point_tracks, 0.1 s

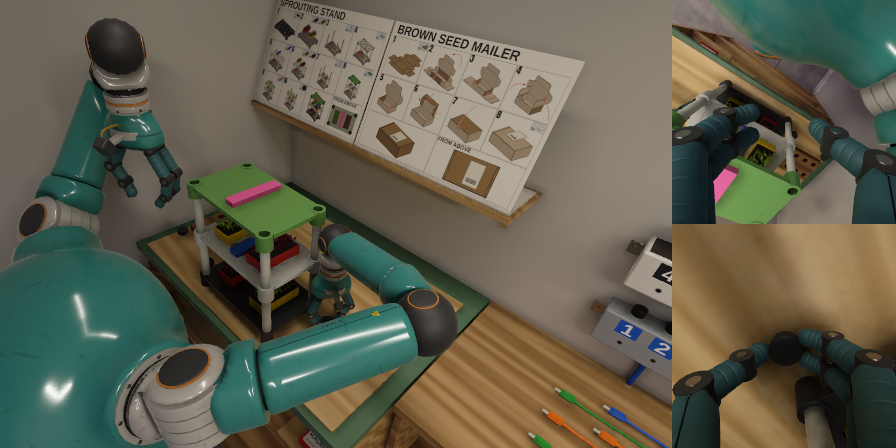R -18 226 967, -8 82 57, -96 9 -26, 25, tips 0 -22 145, 12 21 146, -12 21 146. L -323 -54 695, -9 81 58, -97 -20 14, 43, tips 0 31 145, 12 -29 147, -12 -30 147. Base. Camera 768, 8 -82 -57
0: (331.0, 280.8, 0.898)
1: (336.4, 316.5, 0.973)
2: (318.1, 319.4, 0.961)
3: (0.000, -0.022, 0.145)
4: (0.012, 0.021, 0.146)
5: (-0.012, 0.021, 0.146)
10: (132.1, 124.9, 0.626)
11: (129.6, 187.9, 0.700)
12: (163.0, 195.1, 0.691)
13: (0.000, 0.031, 0.145)
14: (0.012, -0.029, 0.147)
15: (-0.012, -0.030, 0.147)
base: (0.000, 0.000, 0.000)

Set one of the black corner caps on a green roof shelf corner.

0: (331.0, 280.5, 0.898)
1: (335.7, 316.4, 0.972)
2: (318.9, 319.0, 0.961)
4: (0.012, 0.016, 0.146)
5: (-0.012, 0.022, 0.146)
10: (132.1, 124.7, 0.626)
11: (129.6, 187.9, 0.700)
12: (162.9, 195.0, 0.691)
13: (0.000, 0.031, 0.146)
14: (0.012, -0.030, 0.147)
